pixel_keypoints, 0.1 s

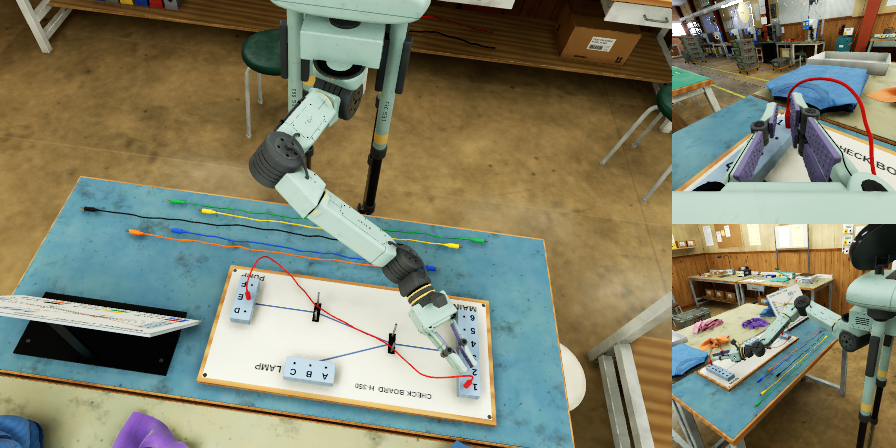R 266 287 1002, 48 80 -36, -87 41 -27, 16. Base. Camera 1860, 5 -57 -82

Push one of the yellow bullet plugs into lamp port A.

R581603475625665474611680477 B500500500
